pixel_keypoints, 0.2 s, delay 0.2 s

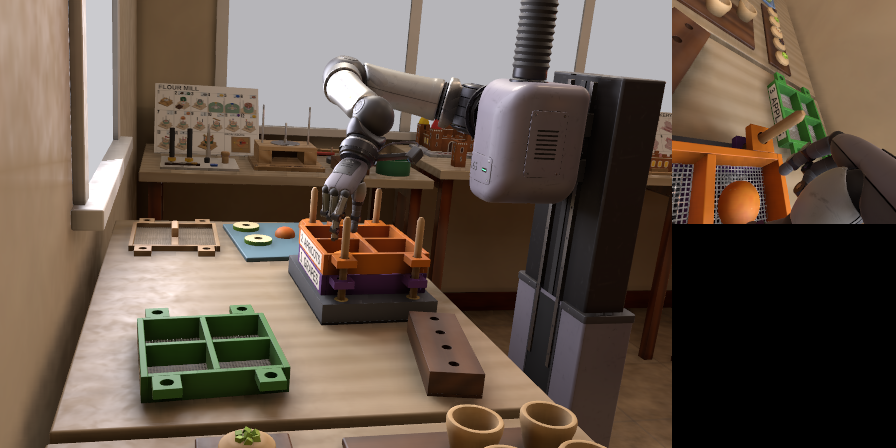R 13 10 1128, -7 97 25, -49 18 -85, 33, tips 13 8 105, 13 70 105, 5 36 62, -8 34 55. Base. Camera 420, 7 -97 -25

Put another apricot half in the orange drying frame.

R516340485519449488501457484t500501500i500500500m500500500r500500500 B500500500
